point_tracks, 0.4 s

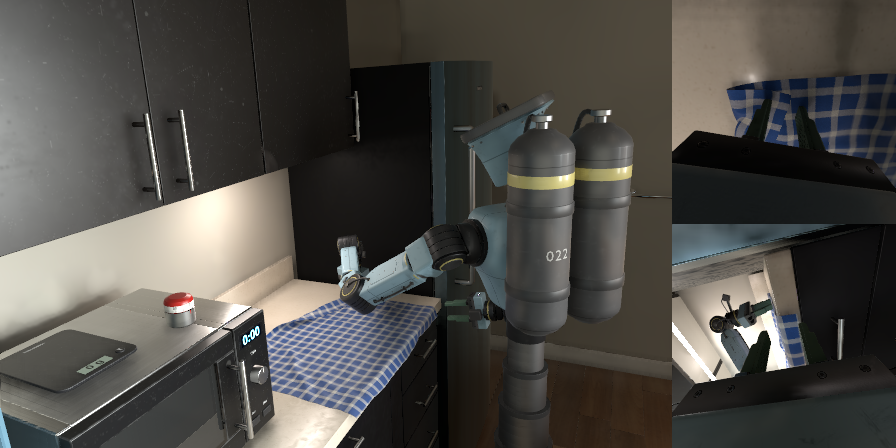R 384 291 1775, -86 9 51, 22 96 19, 40. L 78 264 1902, 17 91 37, 73 14 -67, 35. Camera 1678, -7 -96 -26
0: (485.0, 309.4, 1.714)
1: (447.7, 301.4, 1.770)
2: (450.8, 318.0, 1.781)
10: (351.6, 267.1, 1.857)
11: (362.6, 298.3, 1.883)
12: (351.0, 294.8, 1.920)

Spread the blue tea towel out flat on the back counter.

0: (485.0, 309.4, 1.714)
1: (447.7, 301.3, 1.770)
2: (450.9, 318.0, 1.781)
10: (351.8, 267.7, 1.857)
11: (362.5, 298.7, 1.885)
12: (351.6, 295.4, 1.919)
